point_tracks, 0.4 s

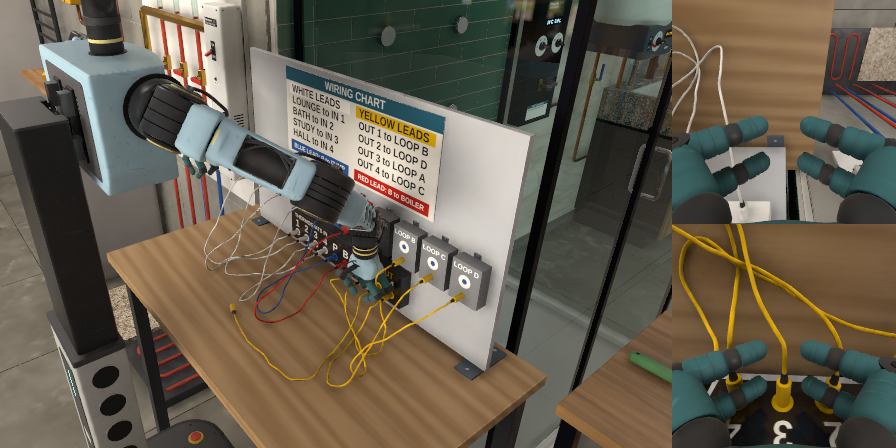R 74 183 1359, 4 85 52, -67 -36 64, 25, tips 19 -21 109, 19 20 109, -19 23 110, -19 -23 110. L -404 -142 1648, 2 86 51, -62 -38 68, 24, tips 19 20 109, 19 -20 109, -19 -20 109, -19 20 109. Base. Camera 884, 1 -87 -49
0: (364.2, 256.9, 1.297)
1: (371.2, 300.4, 1.345)
2: (358.5, 292.3, 1.374)
3: (0.019, -0.021, 0.109)
4: (0.019, 0.020, 0.109)
5: (-0.019, 0.023, 0.110)
6: (-0.019, -0.023, 0.110)
10: (195.2, 138.7, 1.587)
11: (198.0, 173.7, 1.663)
12: (204.6, 178.4, 1.633)
13: (0.019, 0.020, 0.109)
14: (0.019, -0.020, 0.109)
15: (-0.019, -0.020, 0.109)
16: (-0.019, 0.020, 0.109)
base: (0.000, 0.000, 0.000)

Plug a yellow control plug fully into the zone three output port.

0: (334.5, 238.7, 1.256)
1: (342.8, 283.9, 1.306)
2: (327.5, 278.0, 1.328)
4: (0.019, 0.021, 0.109)
5: (-0.019, 0.021, 0.109)
6: (-0.019, -0.021, 0.110)
10: (195.0, 138.6, 1.587)
11: (197.9, 173.6, 1.662)
12: (204.5, 178.3, 1.632)
14: (0.019, -0.021, 0.109)
